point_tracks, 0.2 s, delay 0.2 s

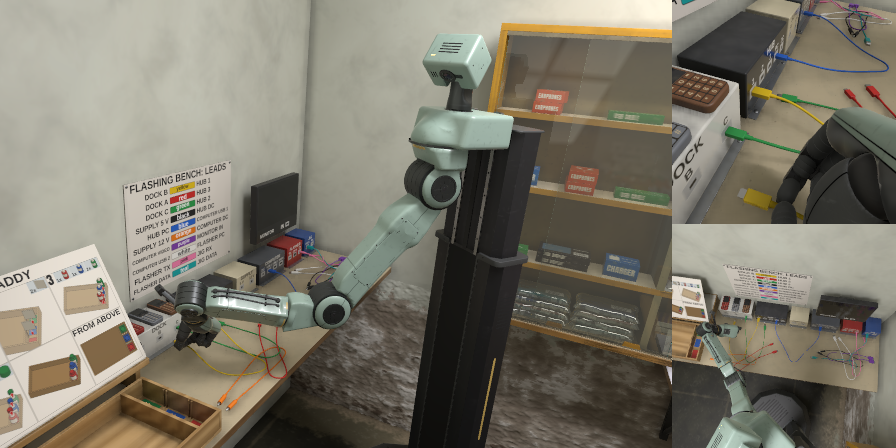R -412 336 1370, -49 80 34, 46 -10 88, 0, tips 22 45 129, 25 62 131, 8 53 79, -14 51 70. Base. Camera 817, 7 -95 -31
0: (202.4, 313.1, 1.328)
1: (182.3, 346.5, 1.361)
2: (187.5, 344.2, 1.378)
3: (0.022, 0.045, 0.129)
4: (0.025, 0.062, 0.131)
5: (0.008, 0.053, 0.079)
6: (-0.014, 0.051, 0.070)
base: (0.000, 0.000, 0.000)

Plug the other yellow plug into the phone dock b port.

0: (192.2, 310.7, 1.349)
1: (171.0, 344.1, 1.376)
2: (176.2, 342.1, 1.394)
3: (0.023, 0.048, 0.128)
4: (0.026, 0.059, 0.129)
5: (0.008, 0.053, 0.081)
6: (-0.014, 0.050, 0.071)
